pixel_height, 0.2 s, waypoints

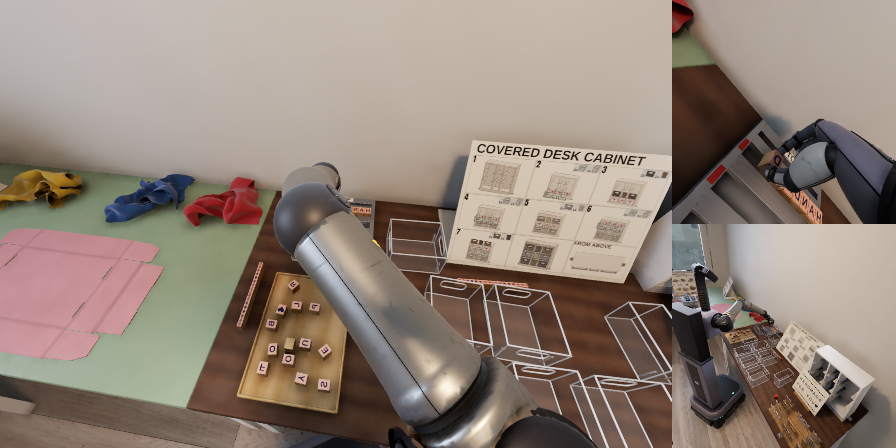R -25 563 571, 1 100 3, 14 -3 99, 9, tips 13 24 104, 13 53 105, 6 38 53, -8 36 47. Base. Head -20 49. Camera 611, 0 76 65, 100 0 0

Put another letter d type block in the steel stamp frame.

R327202047500501500491t501512497i502489496r500500500 B500500500 E501500
